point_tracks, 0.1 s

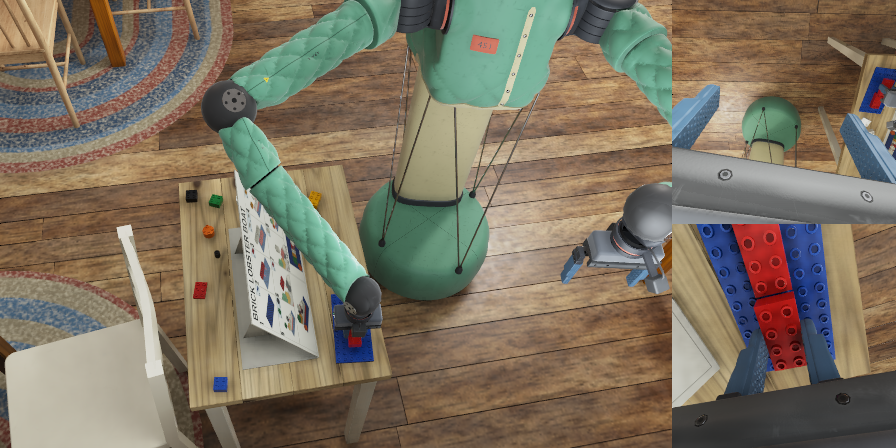R 46 273 1524, -5 54 84, 100 -3 8, 30. L 475 96 1092, -4 55 84, -100 -5 -2, 110. Base. Camera 1467, 5 -55 -84
0: (357.3, 311.5, 1.424)
1: (343.4, 332.1, 1.522)
2: (363.3, 331.2, 1.526)
10: (628.2, 241.7, 0.991)
11: (562.6, 274.7, 1.090)
12: (634.0, 278.0, 1.093)
base: (0.000, 0.000, 0.000)

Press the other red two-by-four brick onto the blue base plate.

0: (356.8, 313.7, 1.433)
1: (349.1, 333.7, 1.532)
2: (356.9, 333.3, 1.534)
10: (628.3, 242.1, 0.991)
11: (562.6, 275.1, 1.090)
12: (634.0, 278.4, 1.093)
